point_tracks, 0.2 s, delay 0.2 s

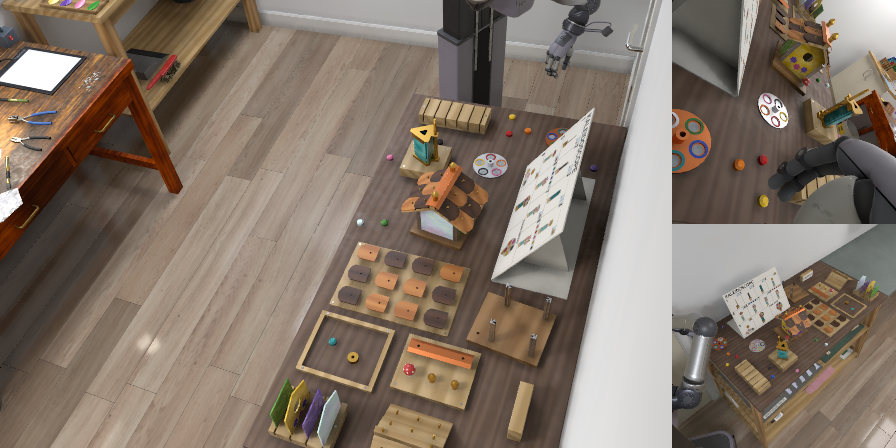R 653 -449 2016, 16 59 79, -80 54 -25, 28, tips 12 19 105, 20 60 105, 6 59 105, -8 34 56. Base. Camera 1527, -13 -63 -77
0: (562.5, 36.3, 1.921)
1: (564.1, 65.4, 2.022)
2: (552.3, 73.4, 2.010)
3: (0.012, 0.019, 0.105)
4: (0.020, 0.060, 0.105)
5: (0.006, 0.059, 0.105)
6: (-0.008, 0.034, 0.056)
base: (0.000, 0.000, 0.000)

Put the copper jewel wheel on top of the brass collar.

0: (567.4, 61.0, 1.905)
1: (570.7, 91.5, 1.999)
2: (555.0, 96.1, 1.998)
3: (0.013, 0.019, 0.105)
